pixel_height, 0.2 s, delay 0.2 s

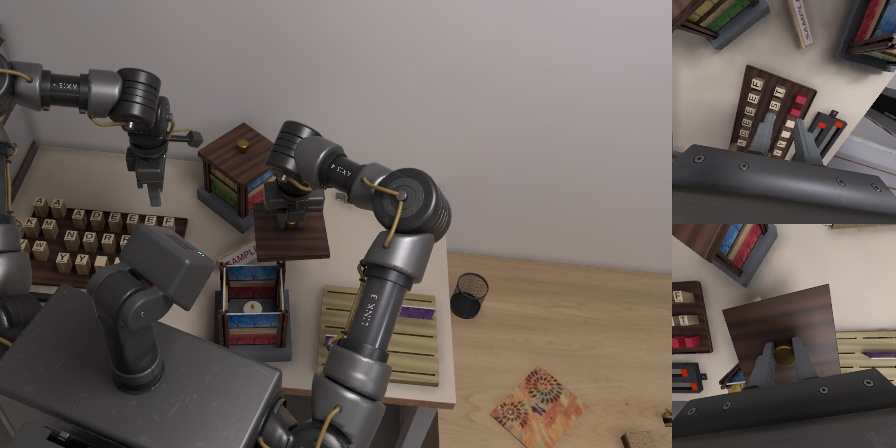R 12 1079 932, -3 98 21, 99 0 14, 25. L -259 1066 969, 0 100 0, 9 0 -100, 28. Base. Camera 1266, 7 76 65, 100 -10 0

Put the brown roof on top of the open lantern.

R265252193499504500475 L156193201 B500500500
